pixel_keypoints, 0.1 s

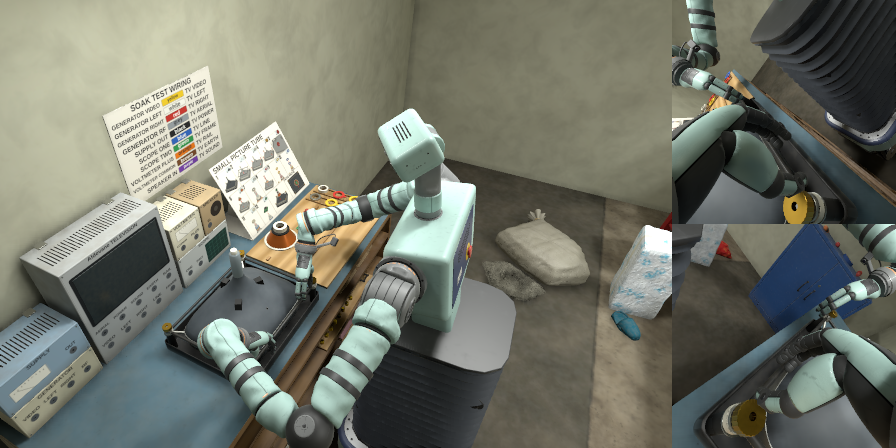R -91 195 1330, -1 78 63, -27 61 -75, 38, tips 21 20 103, 20 71 106, 6 70 106. L -191 346 1144, 0 77 64, -61 50 -61, 41, tips 11 -17 104, 20 -70 105, 5 -71 105. Base. Camera 1868, 0 -78 -63

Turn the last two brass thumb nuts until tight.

R469548510474579512467603507t489489501i500500500m500499500 L416660494411717492430690497t506508501m500501500 B500500500
